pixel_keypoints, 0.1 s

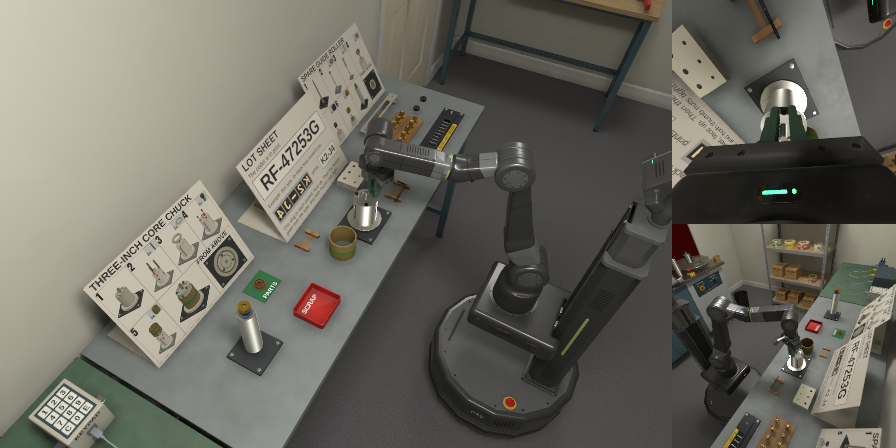R 119 -103 1609, 0 64 76, 61 61 -51, 13. Base. Camera 1293, 0 -65 -76

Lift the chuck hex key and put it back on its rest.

R541397490536435490542444490 B500500500
